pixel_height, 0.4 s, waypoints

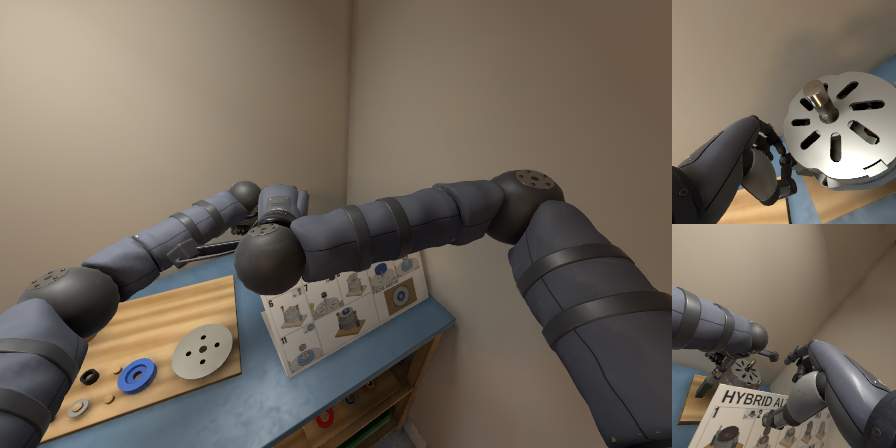R -103 296 395, -6 82 57, -8 -58 81, 56, tips 15 -3 124, 15 92 126, 6 43 74, -10 41 66, -22 39 59. L -230 496 575, 1 100 -4, 51 -4 -86, 9, tips 16 -27 107, 18 -58 108, 6 -44 64, -10 -42 57, -22 -41 53. Base. Camera 618, 0 60 80, 100 0 0

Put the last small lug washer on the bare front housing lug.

R279222322500500500476t501518483i501486481m500500500r500500500l500500500 L254240122500500500509t500503500i499490500m500500506r500500504l500500502 B500500500
